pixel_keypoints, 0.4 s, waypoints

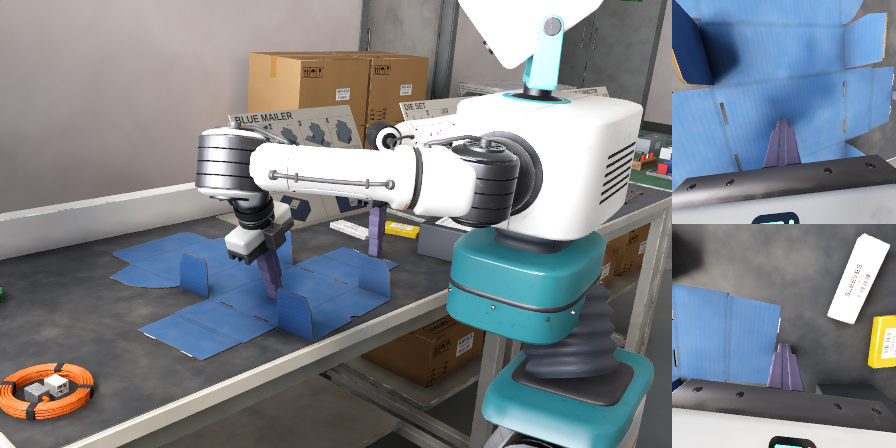R 89 58 1608, -5 94 33, 59 -24 77, 0. L -113 127 1340, 14 81 57, 57 -54 62, 0. Base. Camera 1350, 7 -95 -30

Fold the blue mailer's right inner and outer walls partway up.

R542458499533537492538533496 L426535504442605503436615503 B500500500
